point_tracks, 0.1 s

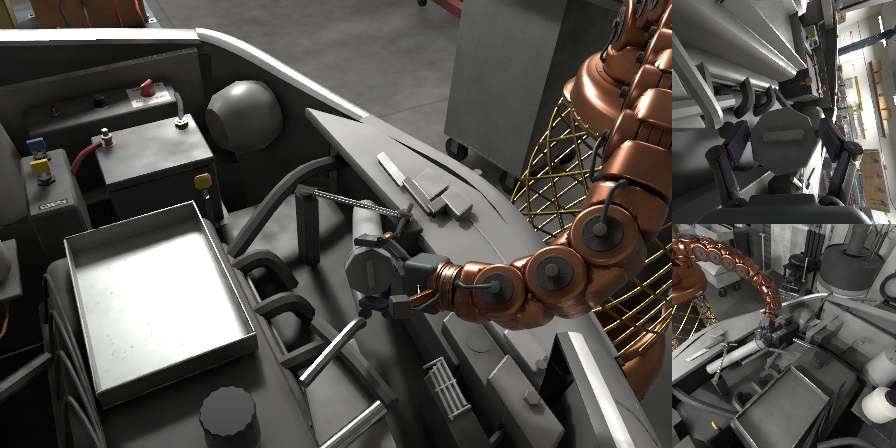R 40 70 881, -80 -11 59, -8 -96 -28, 86. Camera 873, 0 -73 -68
0: (433.8, 283.4, 0.810)
1: (364.4, 302.3, 0.896)
2: (359.6, 236.5, 0.866)

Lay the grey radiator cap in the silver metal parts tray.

0: (433.2, 293.0, 0.813)
1: (360.0, 301.8, 0.897)
2: (365.4, 236.1, 0.867)
